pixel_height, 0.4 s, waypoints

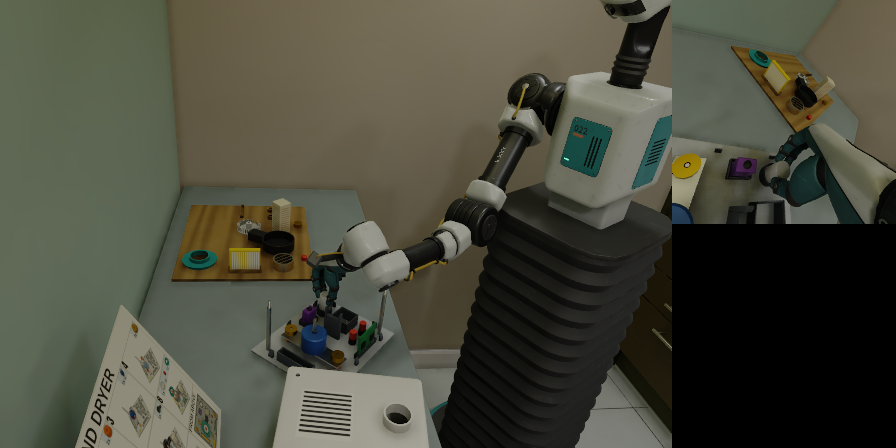R 31 705 946, 0 100 0, -50 0 87, 19, tips 15 28 124, 23 62 125, 6 62 125, -10 43 56, -22 42 51. Base. Camera 761, 4 48 88, 100 -8 0

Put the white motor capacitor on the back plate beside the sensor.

R324295054500500500507t500495500i500504500m500504500r500501499l500500500 B500500500
